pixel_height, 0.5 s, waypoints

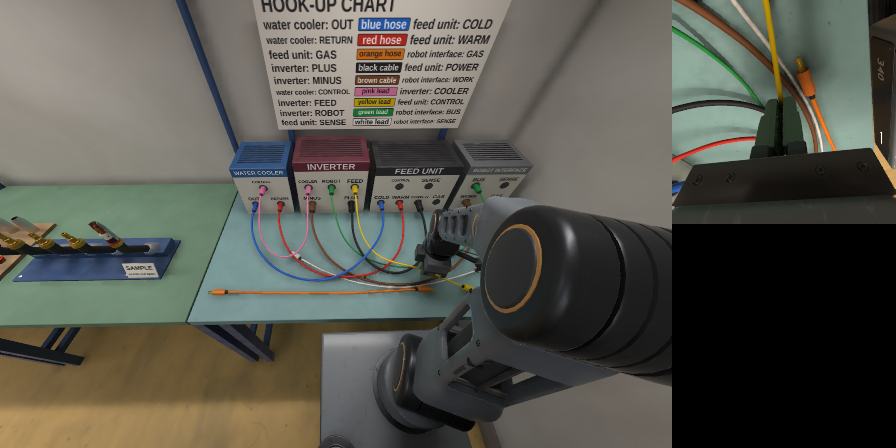R 257 560 306, 6 100 -1, -22 1 -98, 4. Base. Camera 628, 0 76 65, 100 0 0

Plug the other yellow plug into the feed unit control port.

R417272040508500531522 B500500500
